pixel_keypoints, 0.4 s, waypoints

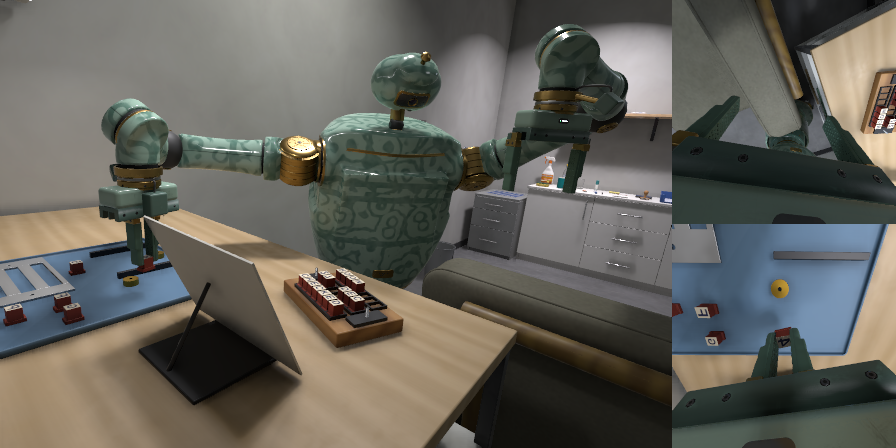R -325 54 637, -6 97 25, 46 -19 87, 17. L 353 -68 648, -6 97 25, -98 -1 -20, 110. Base. Camera 301, 6 -97 -24

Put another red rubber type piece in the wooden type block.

R372430515374537521375528516 L716333500668438500733442500 B500500500
